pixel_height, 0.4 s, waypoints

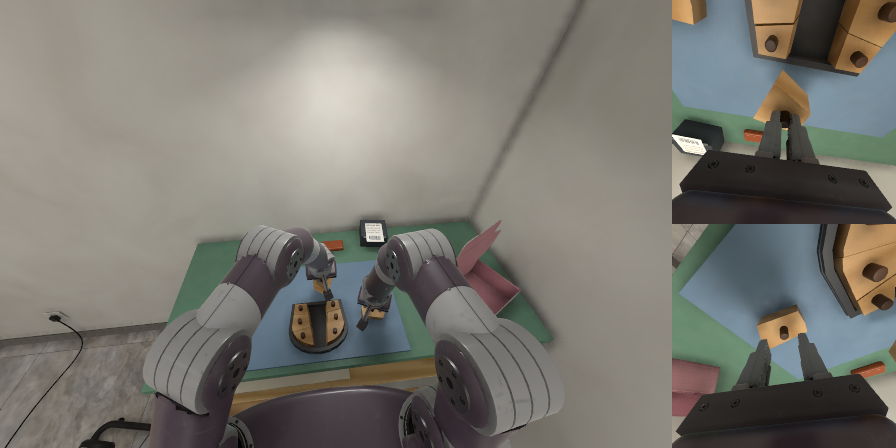R 126 773 408, 9 95 28, -95 0 31, 40. L -50 740 499, -3 94 35, -100 1 -10, 14. Base. Camera 873, 0 69 72, 100 0 0

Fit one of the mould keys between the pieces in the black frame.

R372305100500500500500 L316300119499467501486 B500500500
